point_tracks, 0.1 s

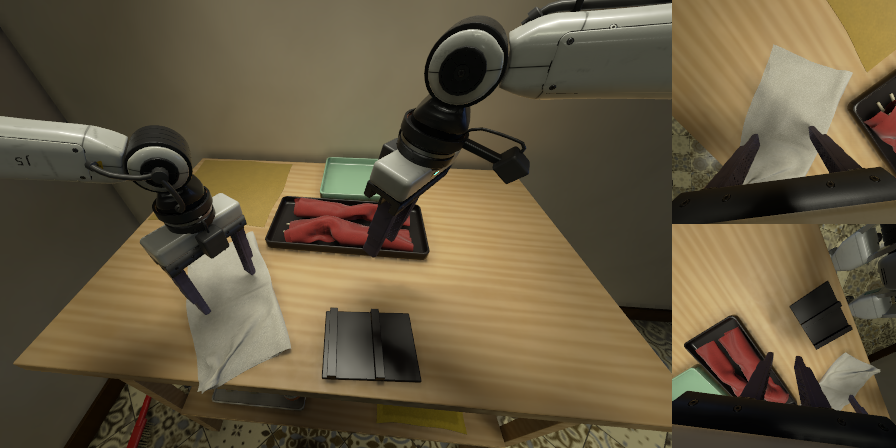R 73 26 420, -16 65 74, -69 46 -56, 39. L -200 114 475, 1 73 68, 58 -56 59, 90. Base. Head 6 43. Camera 439, 0 -73 -68
0: (407.4, 182.0, 0.331)
1: (390.3, 230.2, 0.436)
2: (369.1, 248.3, 0.403)
10: (202.8, 240.1, 0.393)
11: (249.5, 265.1, 0.507)
12: (199.6, 307.3, 0.442)
base: (0.000, 0.000, 0.000)
head: (0.099, 0.751)

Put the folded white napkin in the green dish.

0: (396.0, 183.0, 0.335)
1: (379.6, 230.0, 0.440)
2: (361.1, 250.1, 0.405)
10: (193.4, 240.3, 0.387)
11: (240.7, 265.2, 0.502)
12: (194.9, 308.6, 0.436)
